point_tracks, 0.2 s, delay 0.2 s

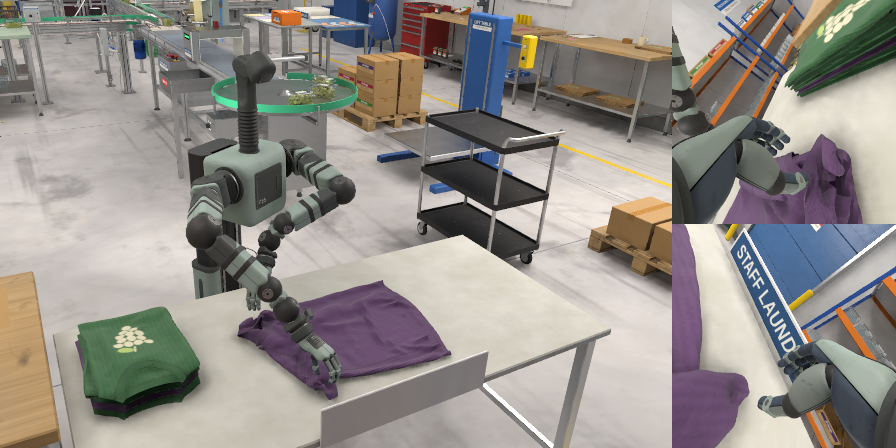R -25 396 1592, 11 94 33, 81 11 -58, 45, tips 13 11 105, 18 68 105, 3 68 105, -10 68 102. L -250 244 1855, -5 97 24, 19 -23 96, 45, tips 12 -11 104, 18 -68 105, 3 -68 105, -11 -68 102. Base. Camera 1925, 2 -90 -43
0: (320.1, 333.2, 1.553)
1: (315.7, 370.1, 1.611)
2: (335.3, 376.3, 1.574)
3: (0.013, 0.011, 0.105)
4: (0.018, 0.068, 0.105)
5: (0.003, 0.068, 0.105)
6: (-0.010, 0.068, 0.102)
10: (254.4, 265.2, 1.826)
11: (257.0, 298.8, 1.886)
12: (250.2, 306.2, 1.824)
13: (0.012, -0.011, 0.104)
14: (0.018, -0.068, 0.105)
15: (0.003, -0.068, 0.105)
16: (-0.011, -0.068, 0.102)
base: (0.000, 0.000, 0.000)

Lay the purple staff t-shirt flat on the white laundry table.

0: (320.4, 322.0, 1.537)
1: (315.9, 359.6, 1.596)
2: (335.9, 365.7, 1.558)
3: (0.013, 0.010, 0.105)
4: (0.017, 0.068, 0.105)
5: (0.003, 0.068, 0.106)
6: (-0.011, 0.068, 0.102)
10: (254.1, 254.8, 1.811)
11: (256.6, 288.9, 1.871)
12: (249.8, 296.1, 1.809)
16: (-0.010, -0.068, 0.103)
